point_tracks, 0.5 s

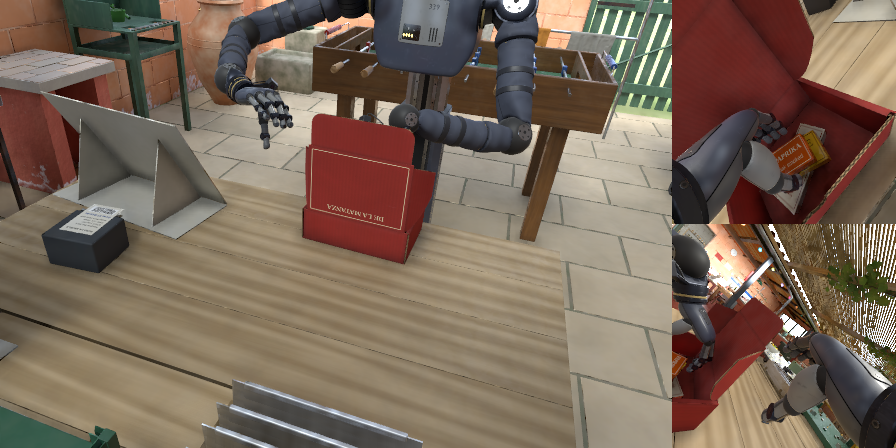R -133 -202 1087, 31 94 -14, 53 -29 -80, 93, tips 15 -7 124, 21 100 125, 4 101 126, -13 101 122, -27 98 106. L 67 -43 1169, -6 85 52, 66 -36 66, 65, tips 15 -7 124, 21 -87 125, 4 -87 125, -12 -87 122, -28 -89 109. Base. Camera 1422, 5 -85 -52
0: (260.0, 83.6, 1.104)
1: (264.8, 142.8, 1.133)
2: (286.5, 120.6, 1.042)
3: (0.015, -0.007, 0.124)
4: (0.021, 0.100, 0.125)
5: (0.004, 0.101, 0.126)
6: (-0.013, 0.101, 0.122)
7: (-0.027, 0.098, 0.106)
10: (367.7, 158.9, 1.107)
11: (373.9, 199.3, 1.197)
12: (351.9, 211.2, 1.141)
13: (0.015, -0.007, 0.124)
14: (0.021, -0.087, 0.125)
15: (0.004, -0.087, 0.125)
16: (-0.012, -0.087, 0.122)
17: (-0.028, -0.089, 0.109)
base: (0.000, 0.000, 0.000)

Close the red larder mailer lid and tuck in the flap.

0: (260.0, 83.5, 1.104)
1: (264.9, 142.7, 1.132)
2: (286.5, 120.6, 1.043)
4: (0.021, 0.100, 0.126)
6: (-0.012, 0.101, 0.122)
7: (-0.028, 0.100, 0.105)
10: (369.2, 142.0, 1.085)
11: (375.7, 184.2, 1.176)
12: (352.8, 195.9, 1.119)
13: (0.015, -0.005, 0.124)
14: (0.021, -0.088, 0.125)
15: (0.004, -0.088, 0.125)
16: (-0.012, -0.088, 0.122)
17: (-0.027, -0.090, 0.109)
